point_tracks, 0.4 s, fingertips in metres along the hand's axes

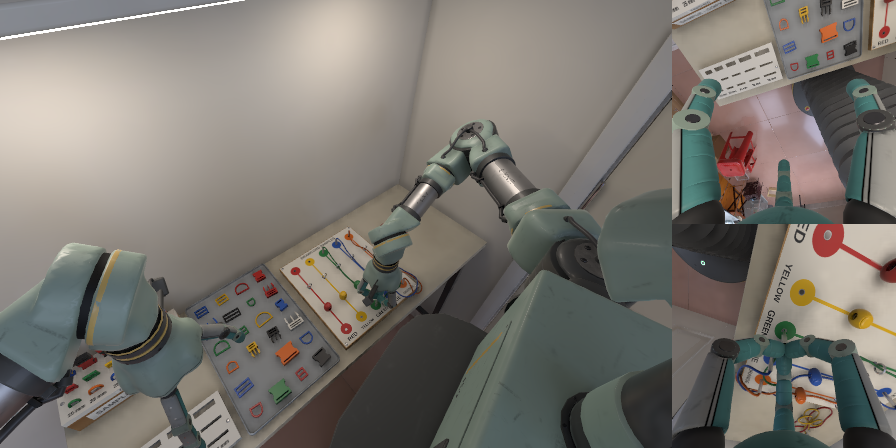R 113 196 815, -1 70 72, -52 -61 59, 0, tips 0 -8 133, 6 5 134, -7 4 134. L -204 223 433, 1 69 73, 62 -57 54, 142, tips 0 82 147, 71 -41 147, -71 -41 147. Base. Camera 1537, -1 -69 -73
0: (382.5, 270.0, 0.729)
1: (379.4, 299.2, 0.809)
2: (374.9, 293.6, 0.821)
3 thumb: (0.000, -0.008, 0.133)
4 index: (0.006, 0.005, 0.134)
5 middle: (-0.007, 0.004, 0.134)
10: (154.7, 346.5, 0.346)
11: (236.7, 335.8, 0.477)
12: (136.2, 433.4, 0.390)
13 thumb: (0.000, 0.082, 0.147)
14 index: (0.071, -0.041, 0.147)
15 middle: (-0.071, -0.041, 0.147)
base: (0.000, 0.000, 0.000)

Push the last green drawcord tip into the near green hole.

0: (381.6, 273.3, 0.733)
1: (378.9, 301.4, 0.815)
2: (374.4, 295.7, 0.827)
3 thumb: (0.000, -0.002, 0.130)
4 index: (0.000, 0.000, 0.129)
5 middle: (-0.001, 0.000, 0.129)
10: (154.5, 346.5, 0.346)
11: (236.6, 335.8, 0.477)
12: (136.0, 433.5, 0.390)
